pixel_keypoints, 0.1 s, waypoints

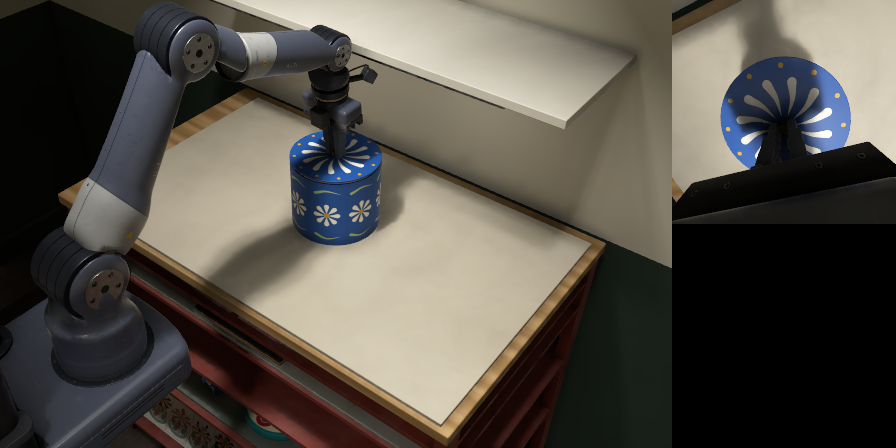R -1 -147 1522, 7 72 69, 74 43 -52, 13. Base. Camera 1038, 0 -77 -64

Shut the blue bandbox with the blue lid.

R494313502492383504507395500 B500500500
